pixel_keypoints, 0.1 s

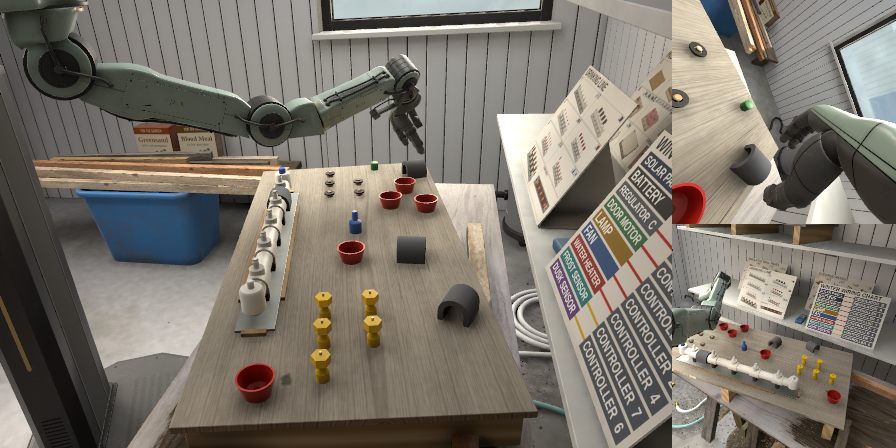R 217 -226 1439, 46 75 48, -21 -43 88, 76, tips 19 9 148, 30 104 150, 8 103 150, -14 49 80. Base. Camera 1264, -7 -90 -44

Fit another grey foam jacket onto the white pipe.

R559323500583387497570370503t500500500i500499500m500499500r500500500 B500500500
